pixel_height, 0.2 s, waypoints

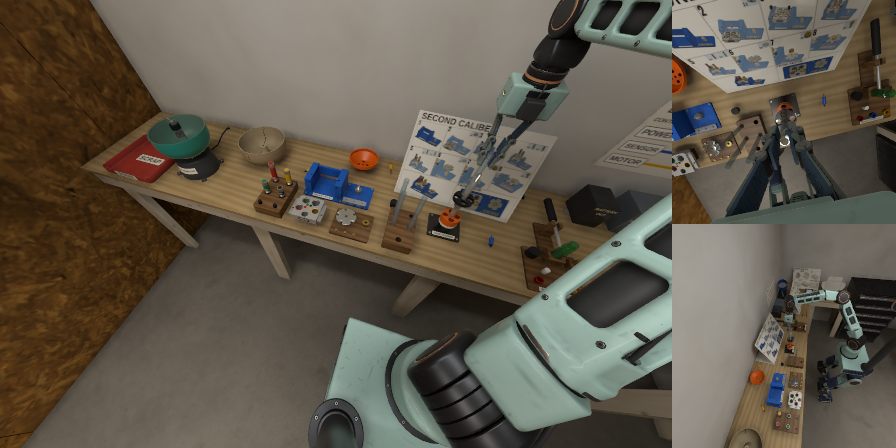R 396 381 474, 0 100 -1, 95 -1 -32, 15. Base. Camera 678, 0 82 57, 100 0 0

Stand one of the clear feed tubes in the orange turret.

R481166268500500500485 B500500500
